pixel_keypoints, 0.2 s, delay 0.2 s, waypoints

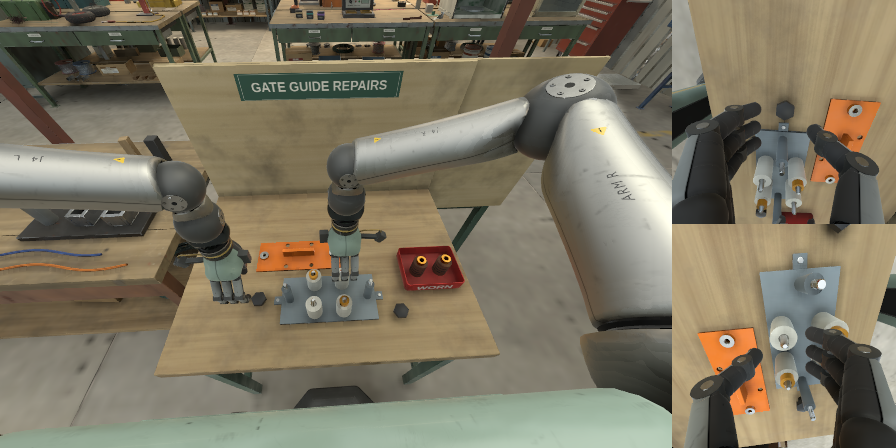R 18 108 647, -1 70 72, 6 72 -70, 50, tips 0 -34 145, 23 33 146, 0 33 147, -23 33 146. L -236 145 597, -1 64 77, -5 -76 64, 53, tips 0 36 145, 23 -34 147, 0 -35 147, -23 -35 147. Base. Camera 1523, 0 -64 -77

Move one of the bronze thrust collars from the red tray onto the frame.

R507514500504528537508594459t500462502i500563489m500539500r500561490 L387547500407564504401609496t500501500i500500500m500500500 B500500500
